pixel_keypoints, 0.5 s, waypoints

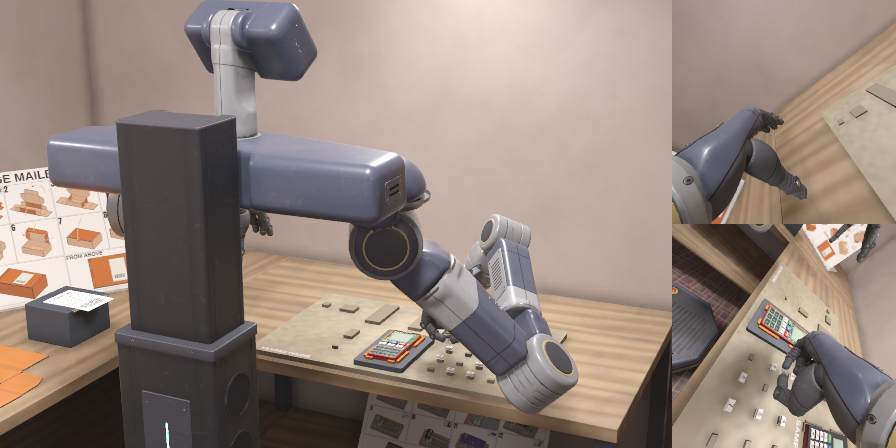R 202 214 1829, 10 95 30, -83 -9 55, 2, tips 18 34 106, 18 58 108, 6 43 70, -10 41 62, -21 39 56. L -166 41 2036, 13 86 49, -43 49 -76, 96, tips 15 12 123, 21 -106 124, 4 -106 125, -13 -107 122, -28 -104 102. Base. Camera 760, -2 -96 -28

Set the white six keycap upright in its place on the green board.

R551583509566675509558674508t500502499i500498499m500500501r500500500l501500500 L406451500 B500500500
